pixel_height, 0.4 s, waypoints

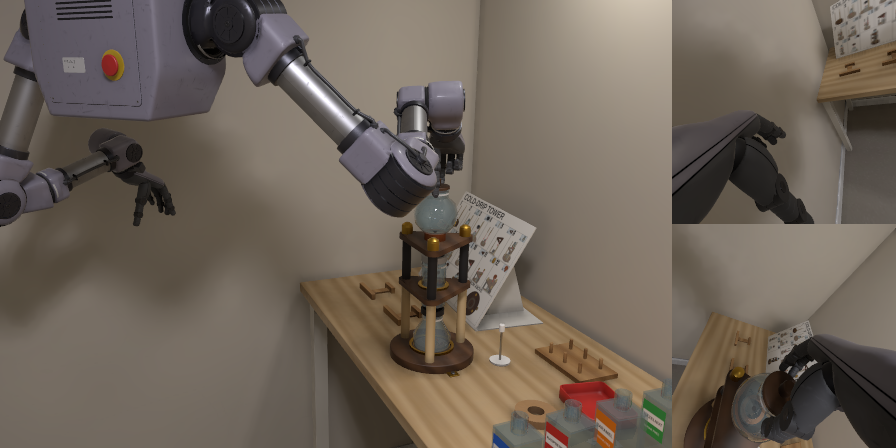R 217 303 1360, -1 100 0, 18 0 98, 66, tips 15 6 124, 24 87 126, 5 87 125, -11 40 66, -27 37 60. L -470 415 1558, 1 100 0, -47 0 -88, 96, tips 15 12 123, 26 -105 124, 5 -106 125, -16 -106 122, -40 -102 103. Base. Camera 706, 0 27 96, 100 1 0

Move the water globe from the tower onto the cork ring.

R435189396500500500484t500510500i499493500m500492500r500500499l500500499
